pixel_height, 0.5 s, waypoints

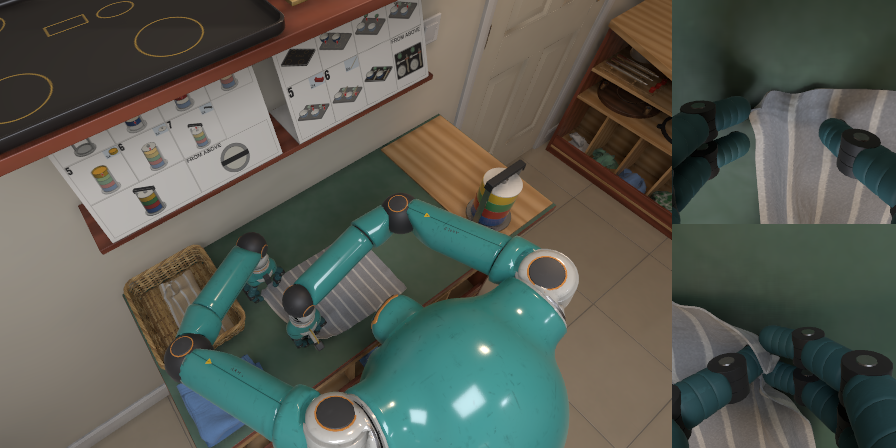R -105 1107 388, 0 100 0, -81 0 -59, 0, tips 0 -16 143, 12 -6 143, -12 -6 144. L -227 1121 537, -1 100 1, 78 0 62, 40, tips 0 29 145, 12 -27 147, -12 -28 146. Base. Camera 1148, -2 83 56, 100 3 0

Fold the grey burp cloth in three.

R306337041t500523488i500483489m500483489 L266290021500500500501t500500500i500500500m500499500 B500500500
